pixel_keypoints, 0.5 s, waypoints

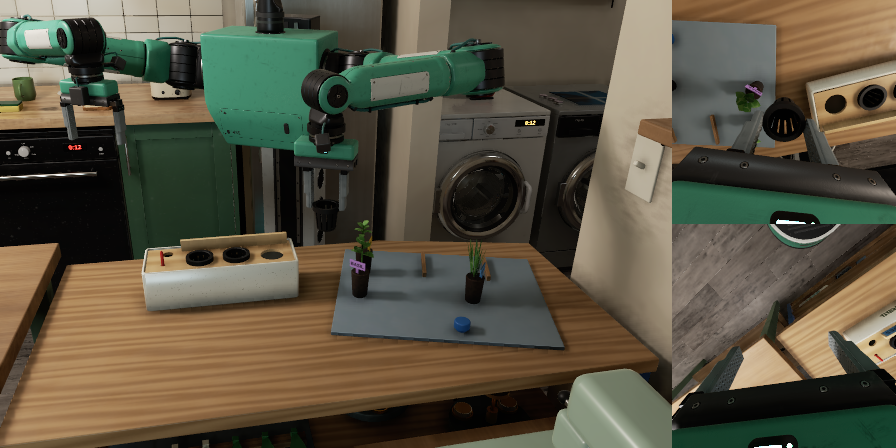R -520 -191 1305, -2 91 42, 96 12 -24, 110. L -18 -42 1140, -1 91 41, -97 -10 21, 52. Base. Camera 643, 2 -91 -41

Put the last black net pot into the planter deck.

R253285500 L435398538422481539453489533 B500500500
